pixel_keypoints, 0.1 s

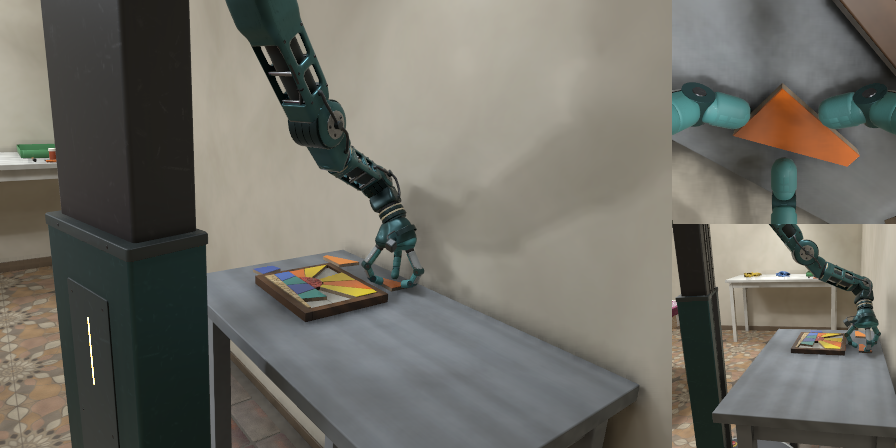R 134 141 1164, -4 97 25, -72 -20 66, 49, tips 0 -33 137, 28 16 137, -28 16 137. Base. Camera 1230, 4 -97 -25

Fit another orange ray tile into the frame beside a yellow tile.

R559517502568596500543583504t500500500i500500500m500500500 B500500500
